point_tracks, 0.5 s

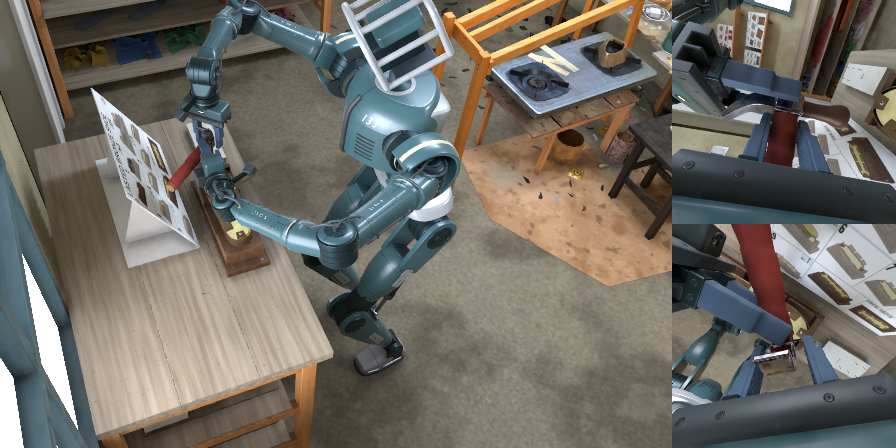R -321 -214 1725, -6 67 74, -92 -32 21, 46. L -334 -187 1707, -39 -69 60, -5 67 74, 31. Base. Camera 1476, 7 -64 -77
0: (204.5, 100.8, 1.636)
1: (219.9, 142.5, 1.718)
2: (196.9, 134.9, 1.732)
10: (215.8, 179.7, 1.635)
11: (202.9, 155.8, 1.726)
12: (201.0, 140.7, 1.689)
base: (0.000, 0.000, 0.000)

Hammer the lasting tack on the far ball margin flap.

0: (203.4, 89.2, 1.611)
1: (214.4, 130.5, 1.696)
2: (200.3, 125.9, 1.705)
10: (215.8, 179.4, 1.634)
11: (202.3, 150.9, 1.714)
12: (201.6, 144.9, 1.699)
